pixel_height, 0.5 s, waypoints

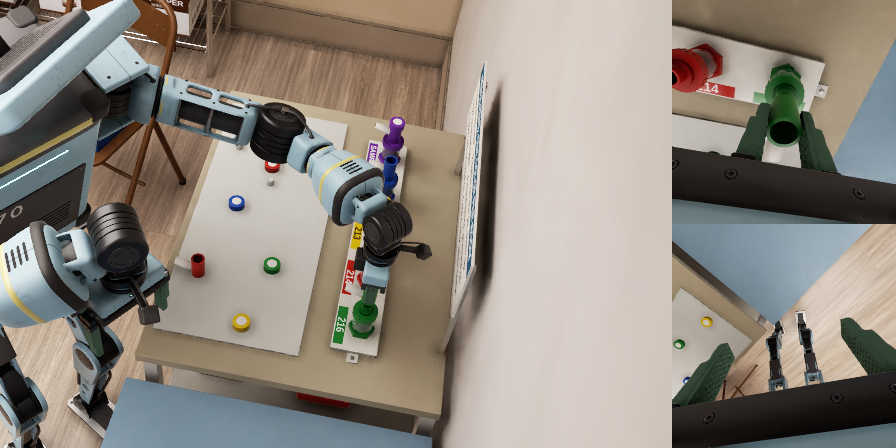R -190 1108 710, 0 100 0, -68 0 -73, 110. L 225 1384 1000, -1 100 0, -16 0 -99, 29. Base. Camera 1534, 9 76 64, 99 -11 0

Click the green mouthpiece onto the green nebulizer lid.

R129323426 L366290149497500480489 B500500500
